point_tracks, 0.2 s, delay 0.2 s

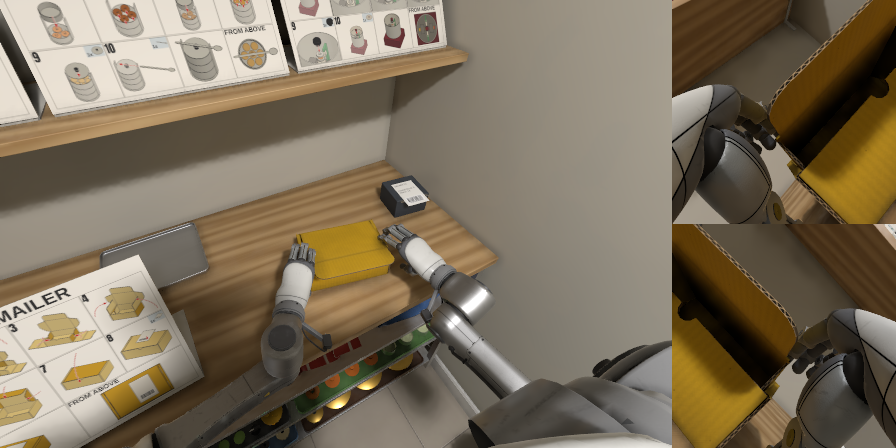R 152 75 802, -29 0 96, -50 -85 -15, 84, tips 11 1 133, 25 101 136, 6 102 135, -11 102 131. L -81 118 758, -10 -4 99, -19 98 2, 84, tips 10 -1 134, 25 -100 135, 7 -101 135, -11 -102 132. Base. Head -23 45. Camera 699, 0 -71 -70
0: (417.1, 255.7, 0.687)
1: (401.4, 267.4, 0.810)
2: (382.9, 234.6, 0.794)
3: (0.011, 0.001, 0.133)
4: (0.025, 0.101, 0.136)
5: (0.006, 0.102, 0.135)
6: (-0.011, 0.102, 0.131)
10: (302.0, 280.7, 0.638)
11: (298.8, 290.1, 0.759)
12: (306.5, 249.7, 0.757)
13: (0.010, -0.001, 0.134)
14: (0.025, -0.100, 0.135)
15: (0.007, -0.101, 0.135)
16: (-0.011, -0.102, 0.132)
base: (0.000, 0.000, 0.000)
head: (-0.402, 0.780)

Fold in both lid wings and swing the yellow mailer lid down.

0: (421.8, 248.2, 0.694)
1: (406.6, 262.6, 0.814)
2: (389.3, 231.7, 0.806)
3: (0.012, 0.008, 0.134)
4: (0.025, 0.102, 0.136)
5: (0.006, 0.096, 0.136)
6: (-0.011, 0.097, 0.131)
10: (292.5, 280.2, 0.631)
11: (290.8, 291.9, 0.751)
12: (299.0, 247.7, 0.750)
13: (0.009, 0.004, 0.134)
14: (0.024, -0.107, 0.135)
15: (0.007, -0.106, 0.135)
16: (-0.011, -0.107, 0.132)
